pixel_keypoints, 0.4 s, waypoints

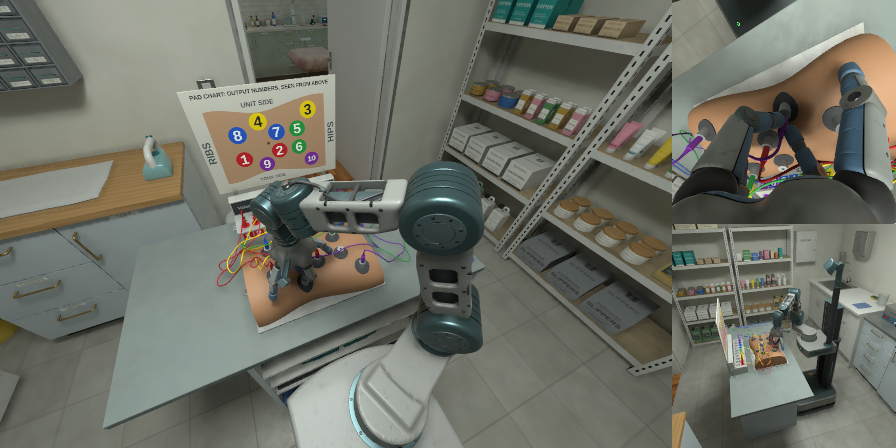R -91 129 660, 9 63 77, -68 -53 51, 6, tips 0 -12 156, 97 0 156, 0 13 157, -97 0 157. Base. Camera 1567, 0 -70 -71

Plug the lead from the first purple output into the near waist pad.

R456533503468573505464567499t500508496i500500501m500487493r499500499 B500500501
